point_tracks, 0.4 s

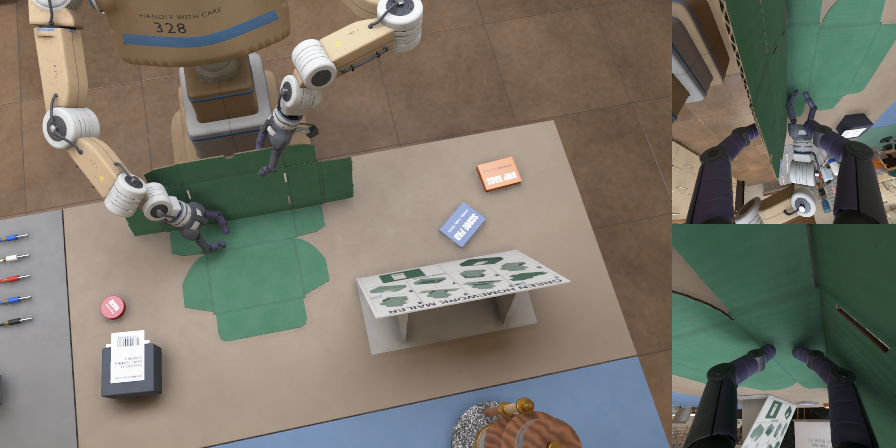R -288 33 1601, 52 36 78, 18 -93 31, 18, tips 0 -18 146, 0 17 146. L -172 -147 1445, -43 51 74, 20 86 -47, 45, tips 0 31 146, 0 -31 147. Base. Camera 1545, 1 -33 -94
0: (189.4, 219.1, 1.507)
1: (220.3, 243.1, 1.595)
2: (223.9, 229.0, 1.607)
3: (0.000, -0.018, 0.146)
4: (0.000, 0.017, 0.146)
10: (279.5, 126.6, 1.356)
11: (262.6, 170.8, 1.429)
12: (258.4, 147.8, 1.460)
13: (0.000, 0.031, 0.146)
14: (0.000, -0.031, 0.147)
base: (0.000, 0.000, 0.000)

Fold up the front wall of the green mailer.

0: (189.8, 219.7, 1.514)
1: (220.1, 244.5, 1.601)
2: (224.2, 228.3, 1.615)
3: (0.000, -0.024, 0.148)
4: (0.000, 0.016, 0.147)
10: (277.7, 111.3, 1.396)
11: (259.8, 155.4, 1.466)
12: (256.0, 135.1, 1.497)
13: (0.000, 0.032, 0.146)
14: (0.000, -0.028, 0.146)
